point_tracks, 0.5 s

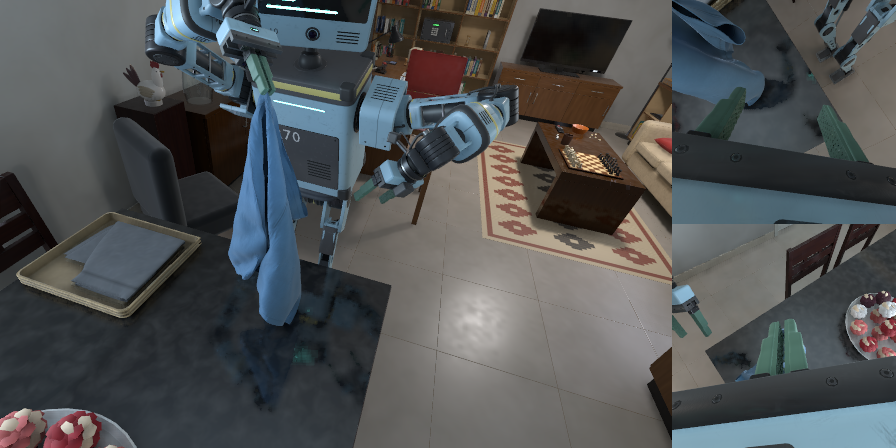R -132 -259 658, 35 93 -14, -68 15 -72, 4. L 90 -68 874, -59 43 68, 77 4 64, 80. Base. Camera 1610, 10 -79 -60
0: (245.4, 32.0, 0.674)
1: (270.4, 86.9, 0.666)
2: (260.0, 85.2, 0.649)
10: (405.7, 170.4, 0.792)
11: (384.3, 197.6, 0.906)
12: (356.3, 194.0, 0.841)
base: (0.000, 0.000, 0.000)

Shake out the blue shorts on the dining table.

0: (248.6, 28.2, 0.673)
1: (265.9, 83.6, 0.657)
2: (256.2, 81.6, 0.645)
10: (408.1, 181.2, 0.803)
11: (376.9, 200.0, 0.913)
12: (356.3, 202.0, 0.833)
